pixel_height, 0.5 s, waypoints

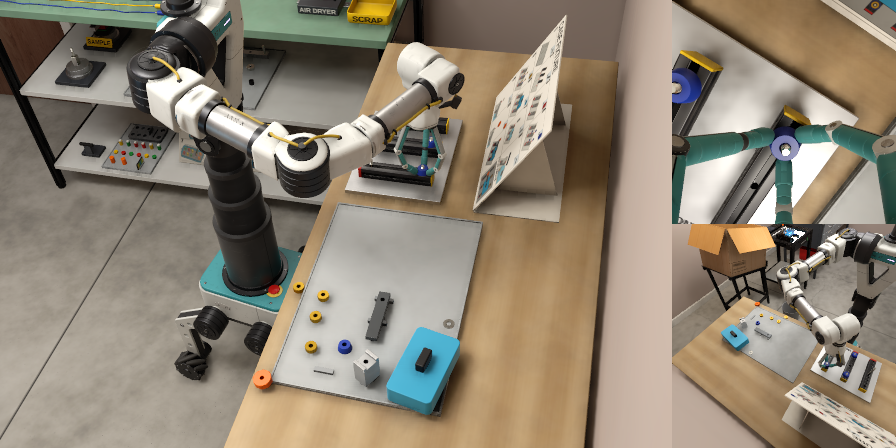R 78 1318 1415, 0 100 -1, -25 -1 -97, 21, tips 0 -16 199, 15 8 199, -15 8 199. Base. Camera 1375, -7 72 69, 100 9 0

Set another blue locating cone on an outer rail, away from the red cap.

R422167057500500500510t500493500i507504500m493503501 B500500500
